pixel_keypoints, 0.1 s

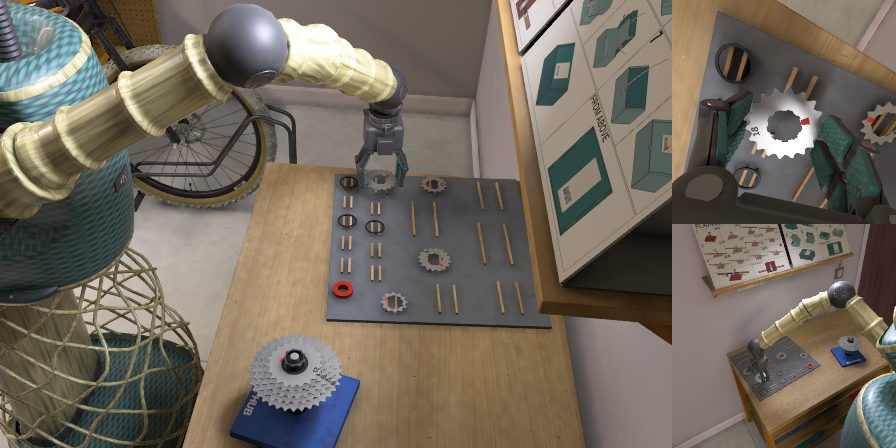R 100 -108 1573, 0 74 68, 100 -4 5, 72. Camera 1044, 1 -74 -67

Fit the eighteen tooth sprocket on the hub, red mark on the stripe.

R541370468520441466557434472
